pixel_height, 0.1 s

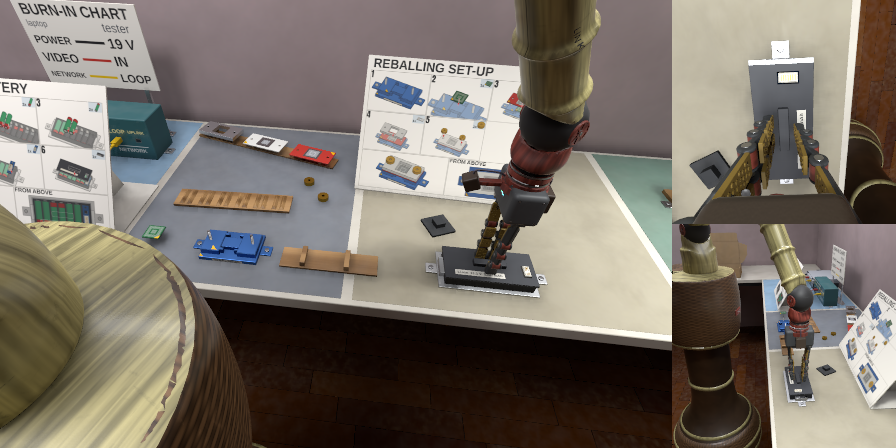R 297 521 466, 0 100 0, -12 -1 -99, 26. Base. Camera 569, 1 69 73, 100 -2 0

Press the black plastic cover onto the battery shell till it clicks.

R494247074500500500524 B500500500
